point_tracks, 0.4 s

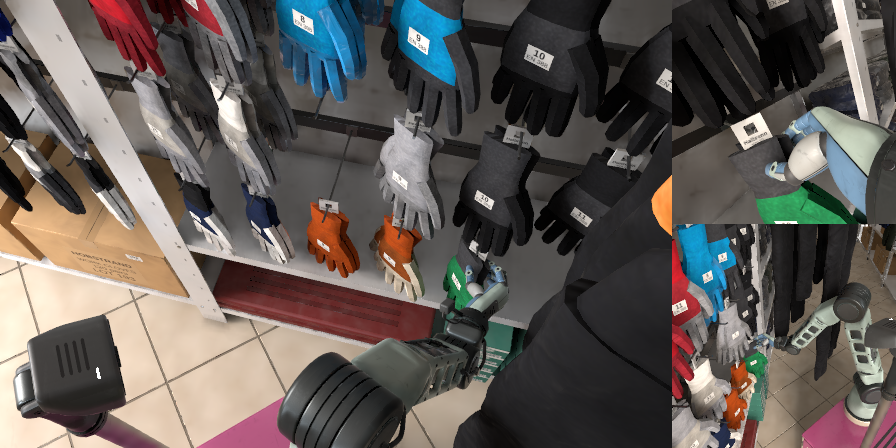R 288 86 1155, -8 -63 77, 96 -25 -11, 19, tips 13 19 104, 17 51 105, 4 50 105, -10 49 102, -23 50 92. Camera 1346, -2 -49 -87
0: (498.4, 312.3, 1.063)
1: (471.0, 269.1, 1.157)
2: (490.4, 264.4, 1.153)
3: (0.013, 0.019, 0.104)
4: (0.017, 0.051, 0.105)
5: (0.004, 0.050, 0.105)
6: (-0.010, 0.049, 0.102)
7: (-0.023, 0.050, 0.092)

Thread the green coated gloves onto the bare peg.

0: (478.6, 331.7, 1.030)
1: (465.8, 284.6, 1.126)
2: (477.9, 283.6, 1.121)
3: (0.014, 0.042, 0.097)
4: (0.017, 0.041, 0.102)
5: (0.004, 0.043, 0.103)
6: (-0.010, 0.048, 0.102)
7: (-0.023, 0.049, 0.092)
